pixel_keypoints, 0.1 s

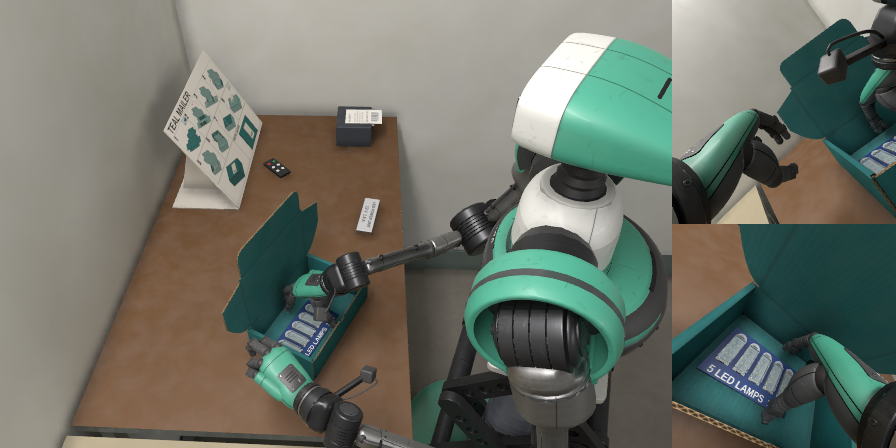R -57 202 1206, 5 68 73, -88 -32 35, 96, tips 15 -10 123, 24 104 125, 6 104 125, -10 41 66, -21 39 60. L -133 259 1003, -51 15 85, 53 83 17, 39, tips 15 -20 124, 24 -74 125, 7 -74 126, -10 -40 66, -21 -39 60. Base. Camera 1028, -2 -71 -71

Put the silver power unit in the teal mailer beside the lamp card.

R471566473498632473453603475i500500500m500500500r500500499l500500500 Lt500500500r500500500l500500500 B500500500
